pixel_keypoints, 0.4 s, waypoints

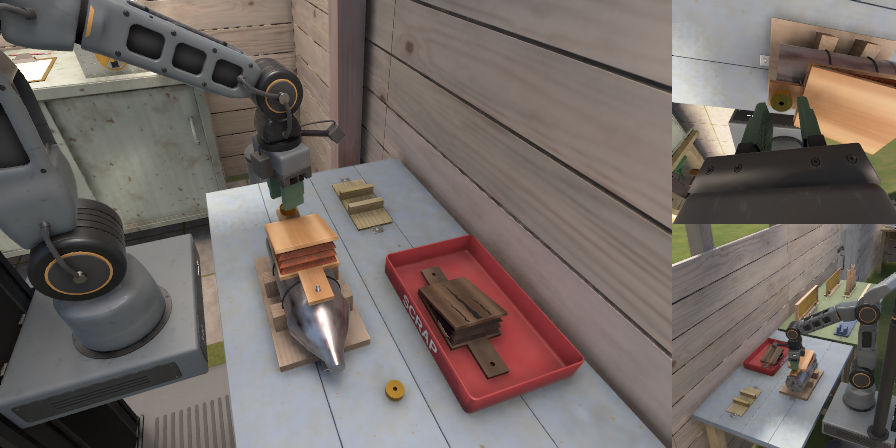R -88 -52 653, 2 76 64, 61 50 -61, 33. Camera 564, -1 -77 -64

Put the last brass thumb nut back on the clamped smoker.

R461350372449450378486461399
